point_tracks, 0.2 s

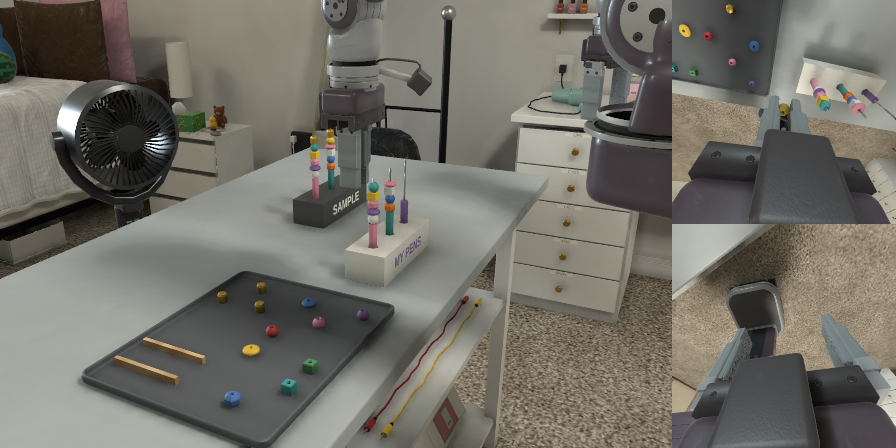R 463 -199 1104, 2 94 35, 72 -25 65, 94. L 25 -65 879, 1 94 35, 47 -31 83, 14. Base. Camera 1206, -1 -94 -35
0: (612.7, 35.2, 1.062)
1: (587.9, 112.2, 1.067)
2: (617.7, 103.1, 1.141)
10: (353.1, 87.2, 0.837)
11: (358.9, 172.6, 0.893)
12: (347.8, 178.9, 0.864)
base: (0.000, 0.000, 0.000)

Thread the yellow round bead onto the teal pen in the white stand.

0: (612.9, 35.2, 1.062)
1: (588.0, 112.2, 1.067)
2: (617.8, 103.2, 1.141)
10: (368.2, 73.4, 0.877)
11: (372.7, 156.2, 0.931)
12: (363.1, 161.3, 0.905)
